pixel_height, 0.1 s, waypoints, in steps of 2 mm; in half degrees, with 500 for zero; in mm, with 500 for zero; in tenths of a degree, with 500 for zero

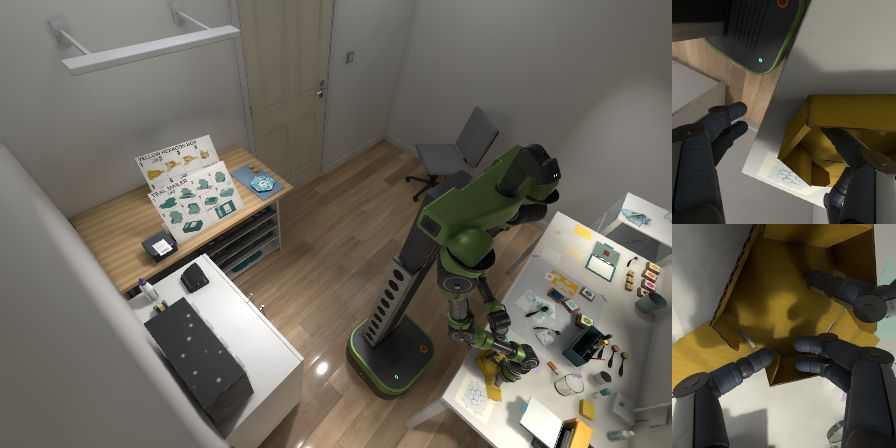R 917 1497 427, 17 95 25, 54 -31 78, 20, tips 0 -19 130, 12 18 130, -12 17 130. L 847 1488 519, -30 94 -15, 88 22 -42, 81, tips 0 50 145, 12 -48 147, -12 -48 147. Base. Camera 2278, 7 76 65, 100 -10 0

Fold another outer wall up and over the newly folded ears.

R497373391500500500499t500500500i500500500m500500500 L478350392501500502510t500510499i500500500m500500500 B500500500
